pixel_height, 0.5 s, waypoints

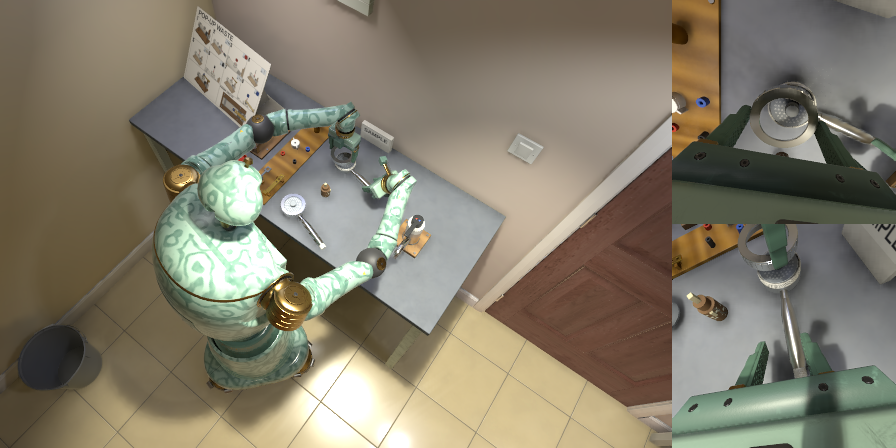R 170 1394 877, -40 79 46, 76 0 66, 46. L 68 1373 1005, -1 100 0, 81 1 -59, 90. Base. Camera 1456, 3 89 46, 100 -3 0

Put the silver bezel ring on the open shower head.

R368185022500498501500 L345157055500501499494 B500500500
